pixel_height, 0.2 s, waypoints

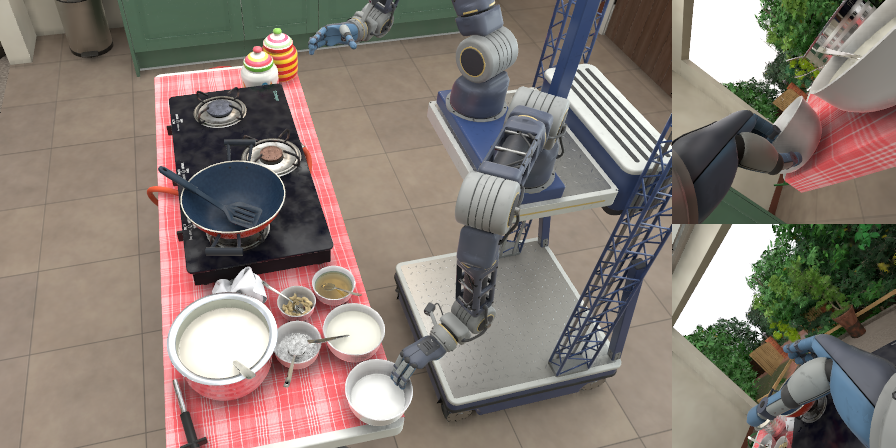R 4 797 1356, -5 -9 -99, -100 -2 5, 81, tips 13 -10 103, 18 89 104, 3 90 105, -11 90 102. L 153 1205 686, -43 85 -31, 69 53 50, 3, tips 13 -29 105, 18 -44 106, 3 -45 106, -11 -45 103. Camera 1247, 1 73 69, 100 -1 0

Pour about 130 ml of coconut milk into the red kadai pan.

R332043450500500500500 L397376041500500500498t501487494i499509496m500503498r500504499
